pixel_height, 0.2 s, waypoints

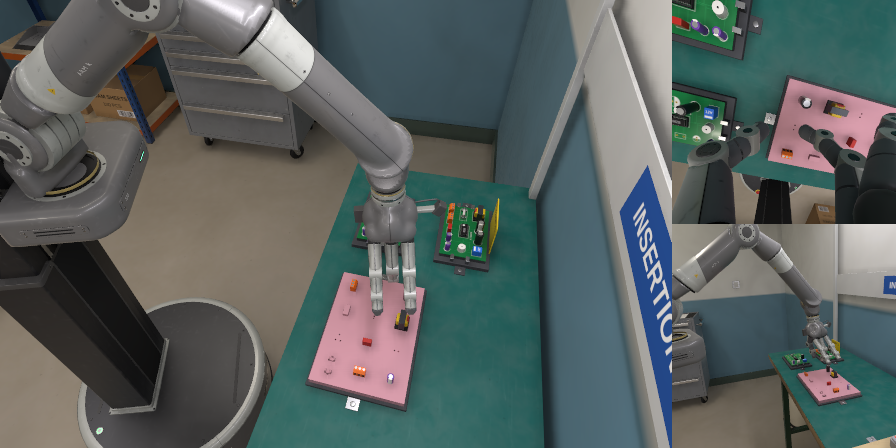R 87 710 562, 9 100 -4, -7 -3 -100, 40, tips 0 -32 176, 30 123 159, 0 30 178, -30 124 157. Camera 811, -3 73 69, 100 4 0

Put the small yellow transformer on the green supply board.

R398284098498514494500t500500500i500502498m500500500r500500500
